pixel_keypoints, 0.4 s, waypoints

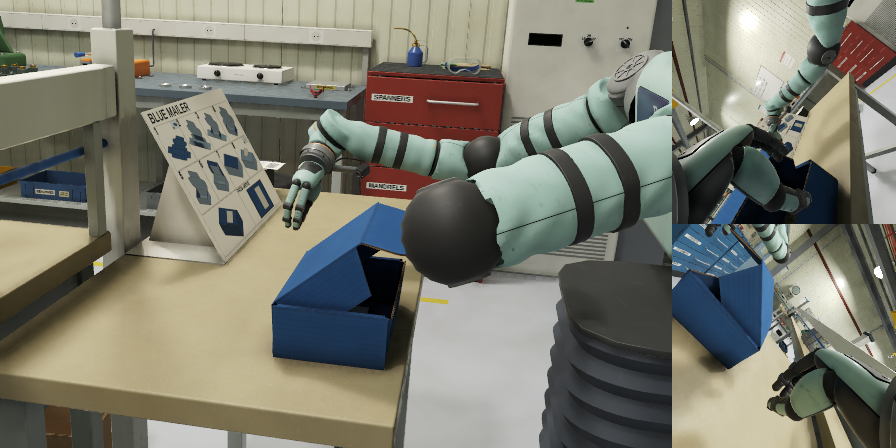R -69 -2 1236, -28 96 0, -27 -8 -96, 7, tips 13 29 105, 18 49 106, 3 49 105. L 159 28 1043, -37 69 63, 36 73 -58, 51, tips 13 -8 105, 17 -71 106, 3 -71 105. Base. Camera 1255, 4 -96 -29

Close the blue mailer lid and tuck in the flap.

R478397501462498501457496501t500500500m500500500 L640402502620528493599477504t500501500i500500500m500499500 B500500500
